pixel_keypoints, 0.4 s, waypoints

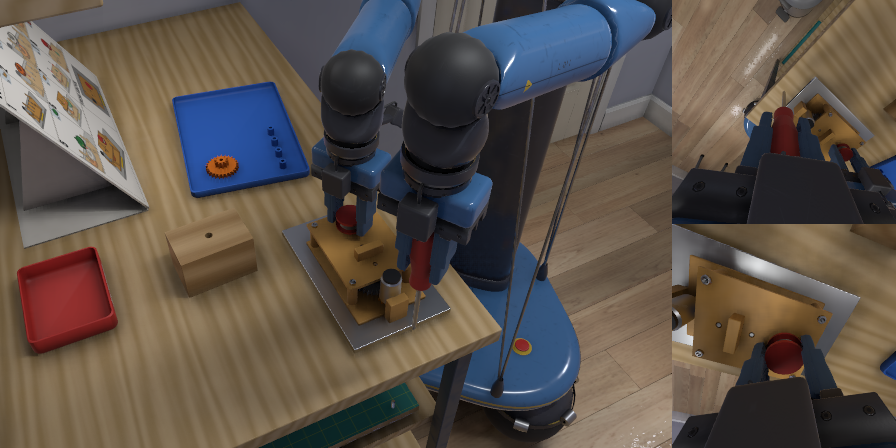R 20 -9 909, 0 70 72, -84 -39 38, 38. L 93 39 681, 0 70 72, -85 -38 37, 27. Base. Camera 723, 0 -70 -72

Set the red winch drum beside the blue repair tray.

R515386495528495497499475493 L599426500577548493595559507 B500500500
